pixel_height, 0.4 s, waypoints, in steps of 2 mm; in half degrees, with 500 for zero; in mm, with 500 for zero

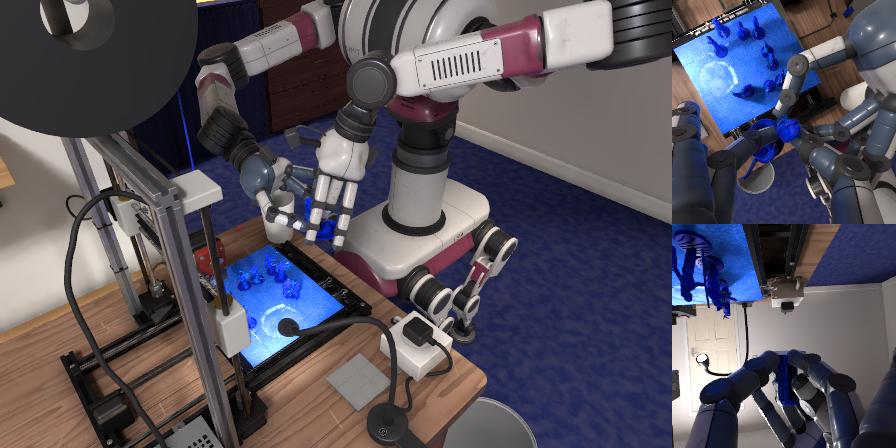R -51 471 641, 68 41 -61, 67 -1 74, 6, tips 0 -14 145, 23 103 129, 0 10 148, -23 103 129. L -30 442 632, -37 93 -2, -16 -4 99, 8, tips 0 14 144, 23 -86 142, 0 -12 146, -23 -87 142. Camera 1395, 0 60 80, 100 0 0

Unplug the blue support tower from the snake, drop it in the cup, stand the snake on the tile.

R305216463500500500494t500513494i500494505m500481490r500494505 L316207477500500500492t500485493i500500500m500524488r500500500
